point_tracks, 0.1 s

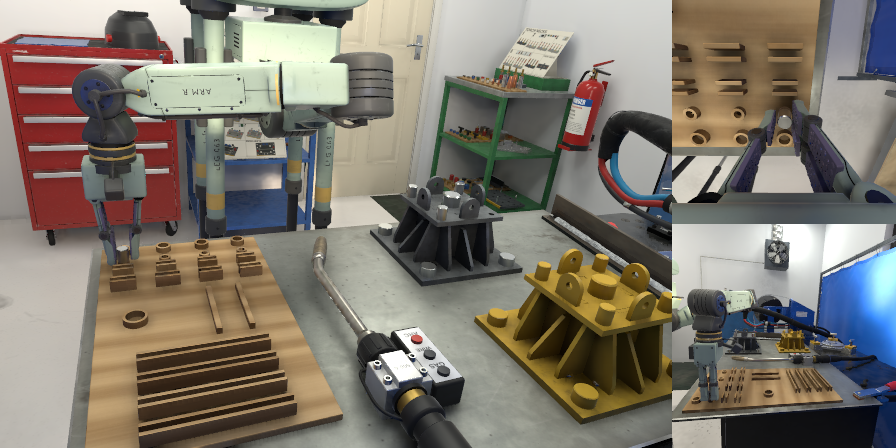R -339 38 796, -8 91 40, -93 8 -35, 20. Base. Camera 432, 8 -91 -40
0: (114.3, 175.5, 0.747)
1: (135.5, 245.9, 0.803)
2: (108.0, 248.3, 0.788)
base: (0.000, 0.000, 0.000)

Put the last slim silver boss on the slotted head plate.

0: (114.5, 175.5, 0.747)
1: (128.7, 246.6, 0.799)
2: (115.1, 247.8, 0.792)
